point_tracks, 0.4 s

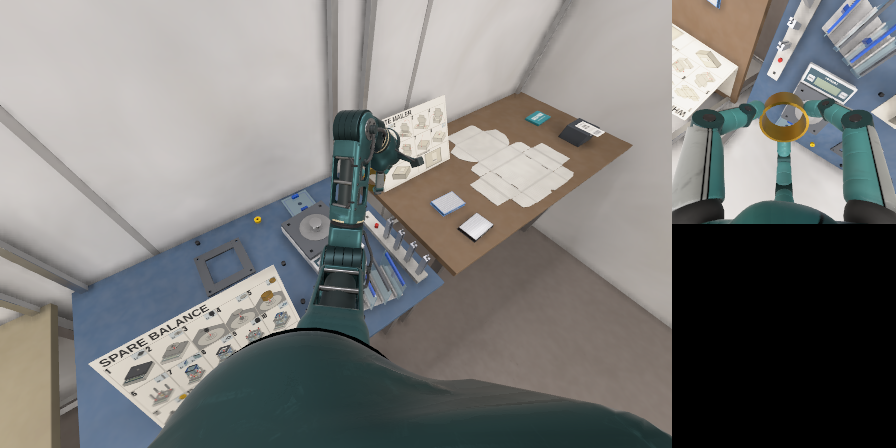R 105 -128 708, 6 37 93, -83 54 -16, 53, tips 0 -35 152, 30 17 152, -30 18 152. Base. Camera 875, 0 -59 -81
0: (378.2, 147.6, 0.597)
1: (384.6, 168.9, 0.714)
2: (362.9, 182.6, 0.702)
3: (0.000, -0.035, 0.152)
4: (0.030, 0.017, 0.152)
5: (-0.030, 0.018, 0.152)
base: (0.000, 0.000, 0.000)

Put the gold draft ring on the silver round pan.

0: (377.5, 147.4, 0.597)
1: (381.9, 170.1, 0.713)
2: (364.6, 181.0, 0.704)
3: (0.000, -0.023, 0.148)
4: (0.017, 0.010, 0.148)
5: (-0.016, 0.009, 0.148)
base: (0.102, 0.010, 0.201)
